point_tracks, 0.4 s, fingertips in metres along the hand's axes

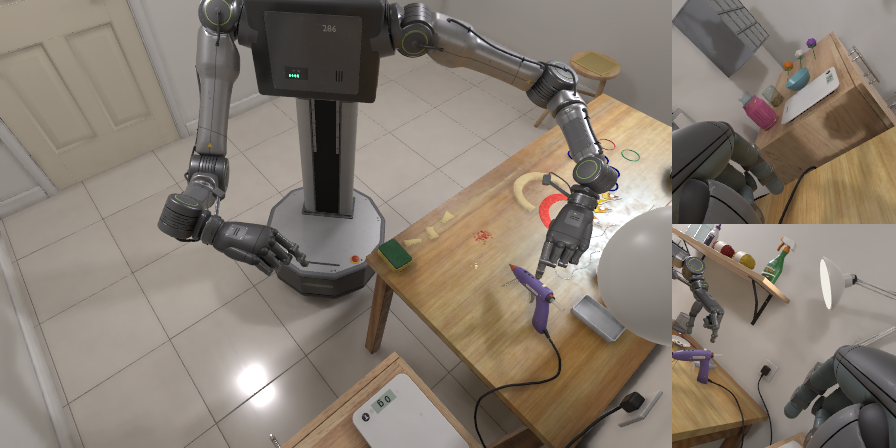R -114 88 908, 52 60 60, 80 -11 -59, 56, tips 18 5 148, 18 106 149, 8 52 88, -12 48 78, -25 47 71. L 538 101 1035, -8 81 58, 56 -44 70, 57, tips 18 -4 148, 18 -106 149, 7 -52 88, -12 -48 79, -25 -46 71. Camera 1052, 0 -61 -79
0: (250.2, 230.3, 0.836)
1: (272.7, 262.6, 0.930)
2: (297.2, 260.8, 0.885)
3 thumb: (0.018, 0.005, 0.148)
4 index: (0.018, 0.106, 0.149)
5 middle: (0.008, 0.052, 0.088)
6 ring: (-0.012, 0.048, 0.078)
7 little: (-0.025, 0.047, 0.071)
10: (562.0, 224.6, 0.965)
11: (546.0, 254.7, 1.062)
12: (540.0, 269.9, 1.008)
13 thumb: (0.018, -0.004, 0.148)
14 index: (0.018, -0.106, 0.149)
15 middle: (0.007, -0.052, 0.088)
16 ring: (-0.012, -0.048, 0.079)
17 little: (-0.025, -0.046, 0.071)

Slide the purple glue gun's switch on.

0: (250.1, 230.6, 0.835)
1: (272.6, 262.9, 0.930)
2: (297.2, 261.0, 0.885)
3 thumb: (0.019, 0.005, 0.148)
5 middle: (0.007, 0.052, 0.088)
10: (570.6, 225.2, 0.952)
11: (543.2, 251.7, 1.056)
12: (546.5, 270.5, 0.997)
14 index: (0.018, -0.107, 0.149)
15 middle: (0.008, -0.052, 0.088)
16 ring: (-0.012, -0.048, 0.078)
